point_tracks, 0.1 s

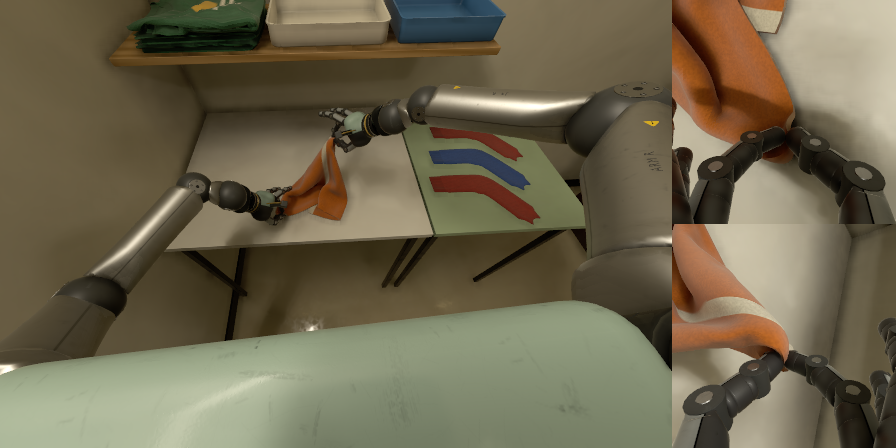R 1 -273 738, -59 -9 80, -33 -88 -34, 0, tips 0 -10 145, 23 78 145, 0 7 147, -23 78 145. L -192 -41 810, 32 13 94, -10 99 -10, 0, tips 0 11 146, 23 -86 141, 0 -7 147, -23 -82 143. Base. Head -6 59. Camera 1457, 0 -52 -86
0: (361.3, 127.7, 0.642)
1: (336.4, 139.9, 0.741)
2: (334.4, 133.5, 0.735)
3: (0.000, -0.010, 0.145)
4: (0.023, 0.078, 0.145)
5: (0.000, 0.007, 0.147)
6: (-0.023, 0.078, 0.145)
10: (257.9, 204.1, 0.697)
11: (279.3, 213.9, 0.809)
12: (280.1, 208.2, 0.811)
13: (0.000, 0.011, 0.146)
14: (0.023, -0.086, 0.141)
15: (0.000, -0.007, 0.147)
16: (-0.023, -0.082, 0.143)
base: (0.000, 0.000, 0.000)
head: (-0.110, 1.026)

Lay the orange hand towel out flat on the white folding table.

0: (361.2, 127.6, 0.641)
1: (336.4, 139.9, 0.741)
2: (334.3, 133.5, 0.734)
3: (0.000, 0.023, 0.123)
5: (0.000, -0.040, 0.108)
10: (255.4, 201.4, 0.682)
11: (277.7, 210.7, 0.794)
12: (278.4, 204.9, 0.795)
13: (0.000, -0.024, 0.122)
14: (0.023, -0.082, 0.144)
15: (0.000, 0.041, 0.106)
16: (-0.023, -0.078, 0.145)
